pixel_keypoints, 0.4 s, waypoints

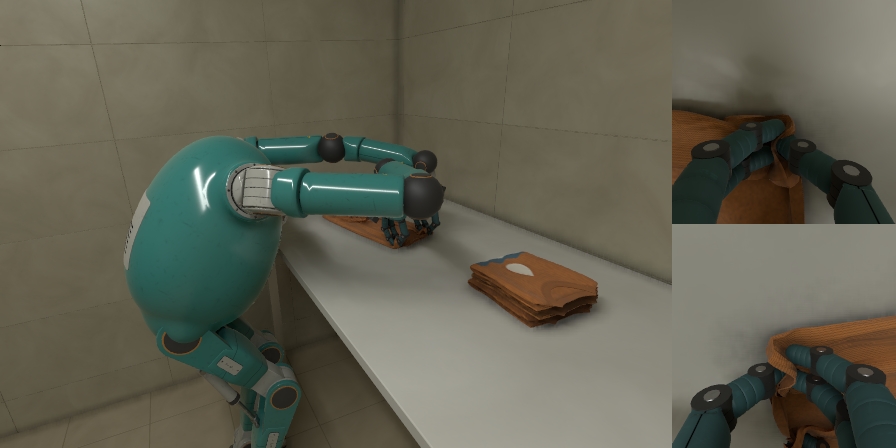R 189 52 1195, 20 84 50, -56 -32 76, 0, tips 0 -5 146, 12 9 145, -12 8 148. L 298 20 1270, 16 86 49, 56 33 -76, 0, tips 0 1 145, 12 -8 148, -12 -15 144. Base. Camera 490, -5 -94 -34

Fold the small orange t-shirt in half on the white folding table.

R556471501564525497557520503t500526484i500482492m500478488 L588456502593507501588504501t500476484i500523488m500513495 B500500500
